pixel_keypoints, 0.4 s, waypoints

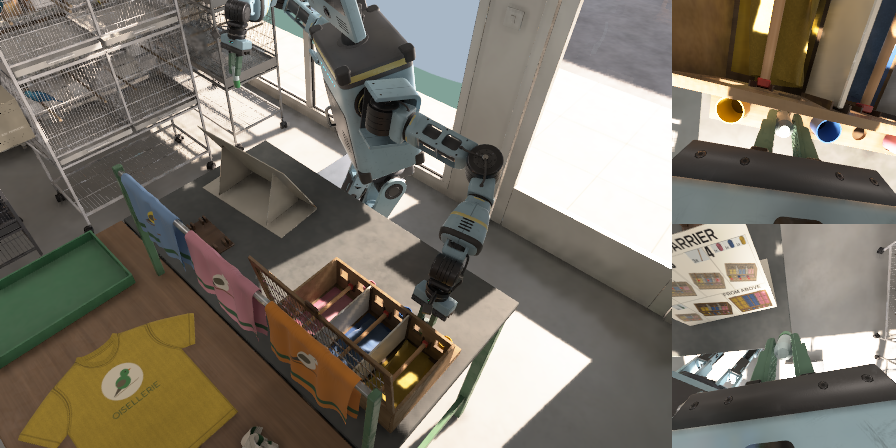R -372 -562 1770, -16 82 54, -79 -44 43, 21. L 250 283 1360, -16 79 59, -73 -49 47, 21. Base. Camera 1242, 0 -70 -72

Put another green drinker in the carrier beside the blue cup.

R400221500401273501396270498 L599603500578638504596657496 B500500500
